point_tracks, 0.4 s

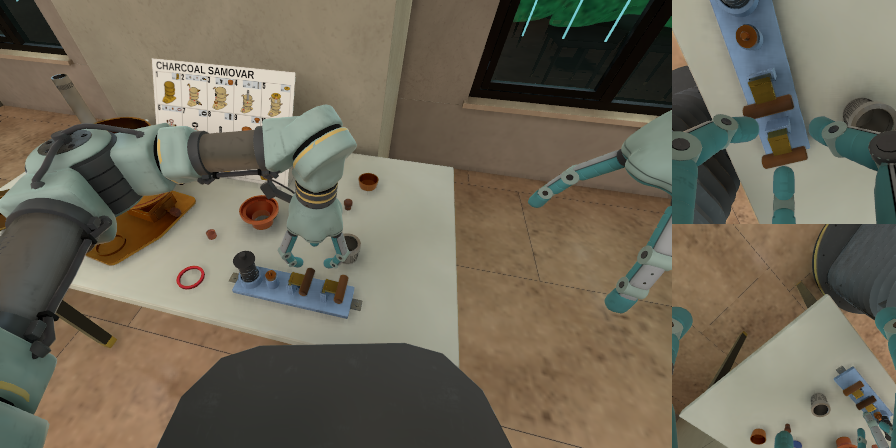R 305 17 336, 0 67 74, -100 7 -6, 142, tips 0 -82 147, 71 41 147, -71 41 147. L -40 55 551, -8 65 76, -1 -76 65, 44, tips 0 30 147, 26 -15 146, -26 -15 146. Base. Camera 572, 0 -67 -74
0: (706.0, 145.6, 0.247)
1: (675.2, 233.0, 0.341)
2: (538.8, 243.6, 0.331)
3: (0.000, -0.082, 0.147)
4: (0.071, 0.041, 0.147)
5: (-0.071, 0.041, 0.147)
10: (314.7, 208.1, 0.460)
11: (313.7, 239.1, 0.572)
12: (312.3, 268.0, 0.530)
13: (0.000, 0.030, 0.147)
14: (0.026, -0.015, 0.146)
15: (-0.026, -0.015, 0.146)
base: (0.000, 0.000, 0.000)

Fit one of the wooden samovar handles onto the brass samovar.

0: (706.0, 145.5, 0.247)
1: (675.2, 232.9, 0.341)
2: (538.8, 243.5, 0.331)
10: (336.2, 227.8, 0.459)
11: (330.9, 257.4, 0.568)
12: (340.1, 286.2, 0.527)
14: (0.026, -0.015, 0.147)
15: (-0.026, -0.015, 0.147)
